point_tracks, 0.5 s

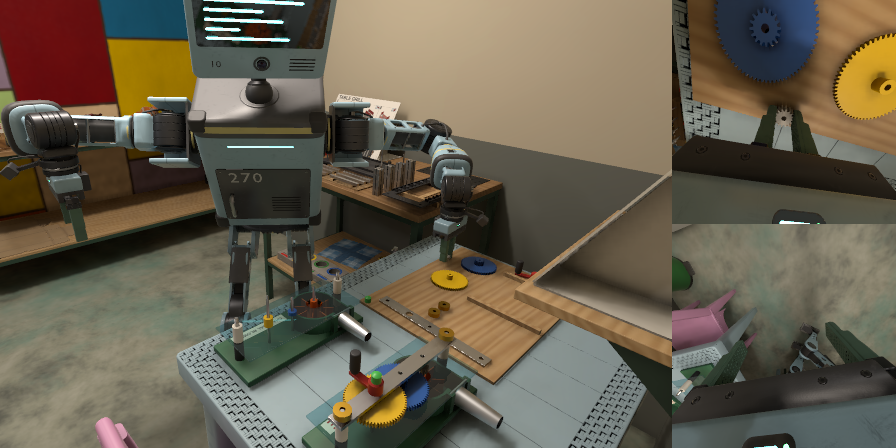R -568 5 900, -2 92 39, -65 -31 69, 110. L 323 93 1215, -2 92 40, -68 28 -68, 21. Base. Camera 1308, 2 -92 -40
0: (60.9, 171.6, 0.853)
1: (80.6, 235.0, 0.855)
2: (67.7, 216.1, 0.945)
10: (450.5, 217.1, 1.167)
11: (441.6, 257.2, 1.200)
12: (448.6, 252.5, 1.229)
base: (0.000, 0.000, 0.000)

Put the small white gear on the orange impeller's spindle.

0: (60.8, 171.7, 0.853)
1: (80.5, 235.0, 0.855)
2: (67.7, 216.2, 0.945)
10: (436.5, 207.1, 1.101)
11: (428.3, 249.2, 1.138)
12: (434.3, 245.6, 1.159)
